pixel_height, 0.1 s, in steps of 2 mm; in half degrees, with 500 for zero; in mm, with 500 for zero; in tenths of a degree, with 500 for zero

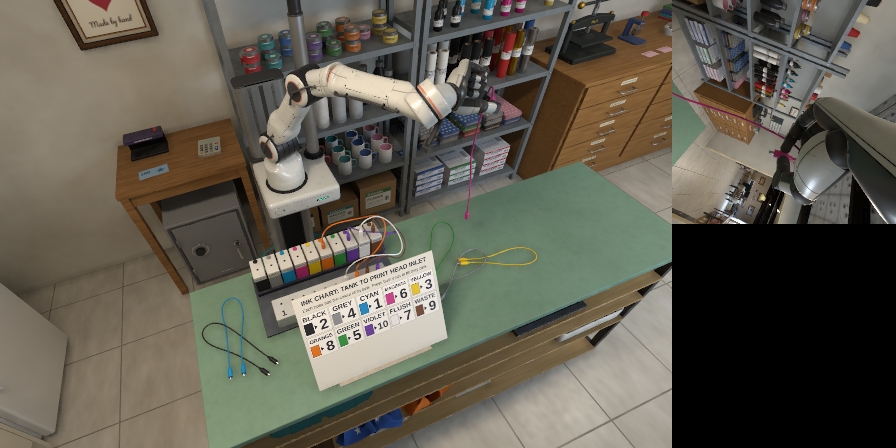R 380 522 909, 94 31 15, -16 1 99, 0, tips 24 52 155, 26 79 157, 9 64 89, -14 62 79, -31 60 72. Base. Camera 1960, -5 73 69, 100 7 0

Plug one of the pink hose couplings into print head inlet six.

R493101718t503517492i504484491m500500500r500500500l501500500 B498454500
